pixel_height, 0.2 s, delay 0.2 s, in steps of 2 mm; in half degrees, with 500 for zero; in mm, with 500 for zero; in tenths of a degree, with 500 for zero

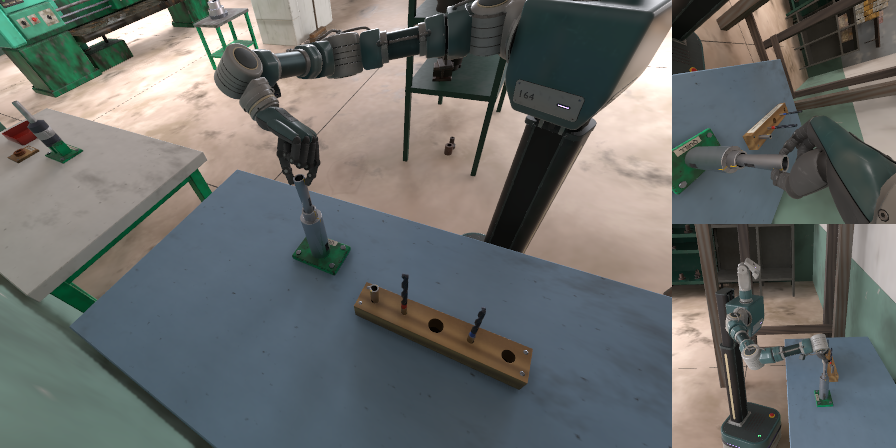R -126 391 473, -10 87 -48, 97 -2 -25, 10, tips 15 30 124, 15 64 125, 7 45 63, -10 43 56, -22 42 51. Base. Camera 1431, -10 75 66, 99 13 0

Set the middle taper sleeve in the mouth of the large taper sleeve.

R299180517500500500499t500499500i500500500m500500500r500499500l501500500 B500500500
